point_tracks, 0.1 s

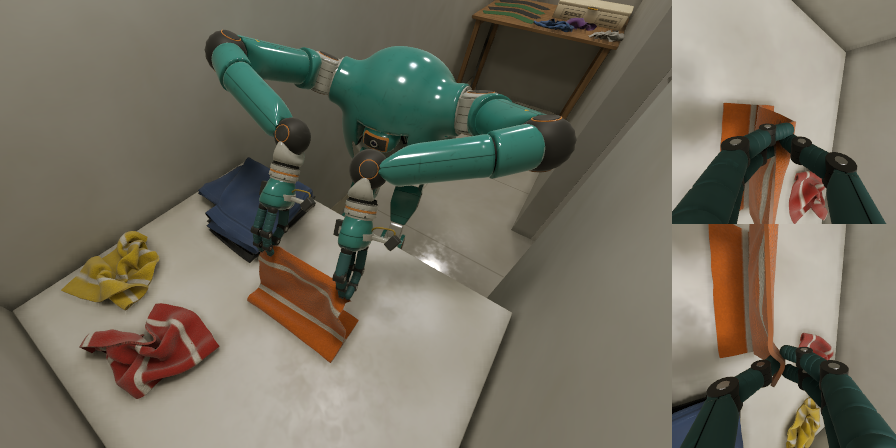R -145 48 654, -25 94 21, -39 10 -91, 0, tips 0 -11 147, 12 4 148, -12 4 146. L 15 128 592, -19 96 18, -40 9 -91, 0, tips 0 4 143, 12 2 144, -12 -8 147. Base. Camera 1490, 2 -65 -76
0: (279.2, 191.3, 0.629)
1: (269.8, 244.7, 0.664)
2: (264.3, 246.3, 0.645)
3: (0.000, -0.011, 0.147)
4: (0.012, 0.004, 0.148)
5: (-0.012, 0.004, 0.146)
10: (355.4, 229.9, 0.569)
11: (340.8, 291.0, 0.582)
12: (344.7, 287.9, 0.601)
13: (0.000, 0.004, 0.143)
14: (0.012, 0.002, 0.144)
15: (-0.012, -0.008, 0.147)
base: (0.000, 0.000, 0.000)

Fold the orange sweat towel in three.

0: (282.3, 191.3, 0.639)
1: (272.4, 244.1, 0.672)
2: (267.0, 245.5, 0.654)
3: (0.000, 0.020, 0.128)
4: (0.012, -0.020, 0.133)
5: (-0.012, -0.017, 0.134)
10: (357.4, 229.4, 0.579)
11: (342.5, 289.6, 0.591)
12: (346.3, 286.7, 0.609)
13: (0.000, -0.020, 0.128)
14: (0.012, 0.016, 0.135)
15: (-0.012, 0.015, 0.135)
